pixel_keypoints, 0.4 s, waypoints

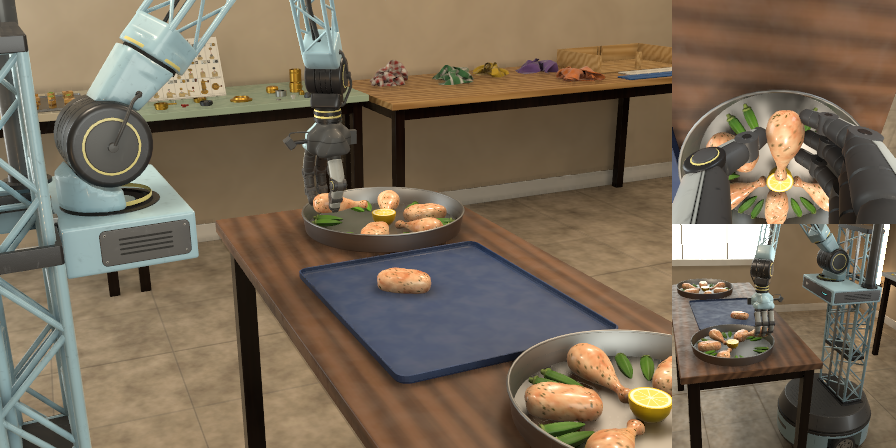R -15 -59 1840, 2 94 34, -33 -32 89, 44, tips 0 -33 175, 30 28 177, 0 35 178, -30 27 177. Base. Camera 604, -3 -95 -31

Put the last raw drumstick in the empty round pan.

R491405505496486508490476501t500508498i500498499m500489497r500499500 B500500500
